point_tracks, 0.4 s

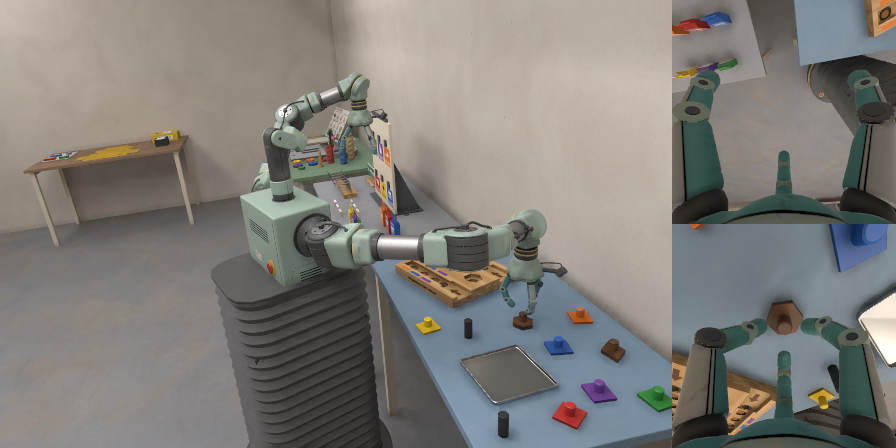R 522 223 1350, 11 92 37, -85 28 -44, 45, tips 0 -30 146, 26 15 146, -26 15 146. L 104 -294 1879, 11 92 37, 49 27 -83, 142, tips 0 82 147, 71 -41 147, -71 -41 147. Base. Camera 1648, -11 -92 -37
0: (524.3, 264.7, 1.306)
1: (530.8, 299.1, 1.365)
2: (515.0, 307.4, 1.336)
3: (0.000, -0.030, 0.146)
4: (0.026, 0.015, 0.146)
5: (-0.026, 0.015, 0.146)
10: (359.1, 115.9, 1.835)
11: (373.6, 150.1, 1.812)
12: (351.1, 144.2, 1.946)
13: (0.000, 0.082, 0.147)
14: (0.071, -0.041, 0.147)
15: (-0.071, -0.041, 0.147)
base: (0.000, 0.000, 0.000)

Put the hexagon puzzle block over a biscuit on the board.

0: (523.3, 273.2, 1.316)
1: (528.6, 307.6, 1.373)
2: (515.3, 314.7, 1.348)
3: (0.000, -0.026, 0.146)
4: (0.022, 0.013, 0.146)
5: (-0.022, 0.012, 0.146)
